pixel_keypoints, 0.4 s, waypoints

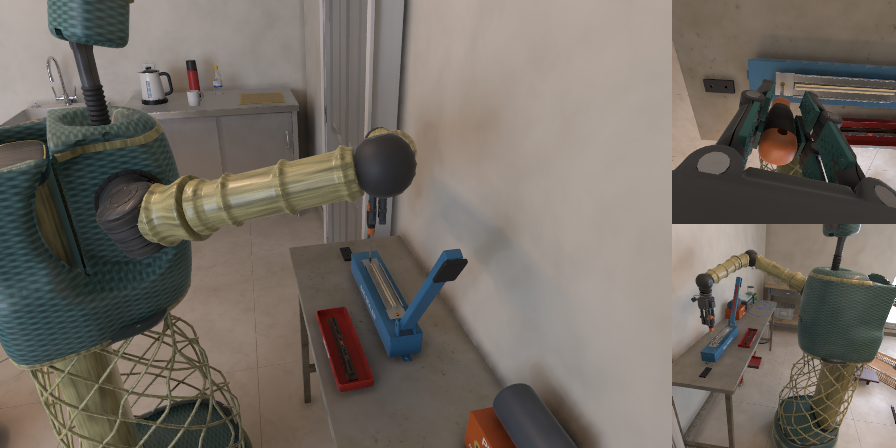R 125 -26 1395, 1 87 48, -2 48 -87, 31. Base. Camera 884, 0 -88 -47

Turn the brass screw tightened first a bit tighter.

R540436493540488482536492506 B500500500
